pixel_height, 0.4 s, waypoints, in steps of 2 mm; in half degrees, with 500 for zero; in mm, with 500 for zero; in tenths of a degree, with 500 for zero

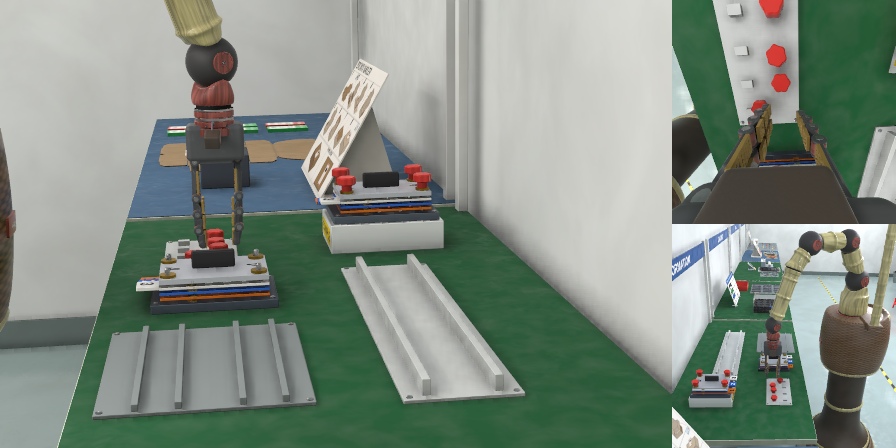R -200 416 1781, 0 100 -1, 99 0 10, 40. Base. Camera 1277, -1 22 97, 100 2 0

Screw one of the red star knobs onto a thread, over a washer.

R196232431500499500500 B500500500
